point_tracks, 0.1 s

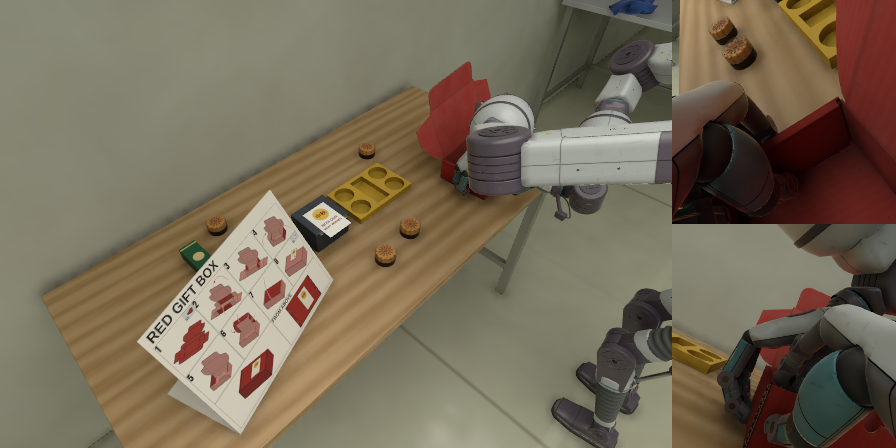R 460 -127 1276, -59 16 79, -50 -84 -20, 33, tips 22 32 153, 32 86 156, 6 84 154. L 402 -125 1337, 9 58 81, 73 -59 34, 4, tips 23 -50 151, 29 -74 154, 6 -74 152. Base. Camera 1697, -4 -69 -72
0: (529.2, 169.2, 1.181)
1: (494.5, 187.6, 1.281)
2: (486.9, 172.2, 1.271)
3: (0.022, 0.032, 0.153)
4: (0.032, 0.086, 0.156)
5: (0.006, 0.084, 0.154)
10: (471.4, 155.5, 1.240)
11: (467.3, 180.6, 1.341)
12: (462.5, 184.9, 1.333)
13: (0.023, -0.050, 0.151)
14: (0.029, -0.074, 0.154)
15: (0.006, -0.074, 0.152)
base: (0.000, 0.000, 0.000)

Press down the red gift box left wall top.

0: (531.9, 166.2, 1.171)
1: (496.7, 183.3, 1.270)
2: (491.3, 173.6, 1.264)
3: (0.022, 0.033, 0.153)
4: (0.030, 0.050, 0.141)
5: (0.006, 0.084, 0.155)
10: (470.8, 155.7, 1.241)
11: (466.6, 181.1, 1.342)
12: (462.5, 184.7, 1.335)
13: (0.026, -0.078, 0.138)
14: (0.029, -0.052, 0.145)
15: (0.006, -0.070, 0.150)
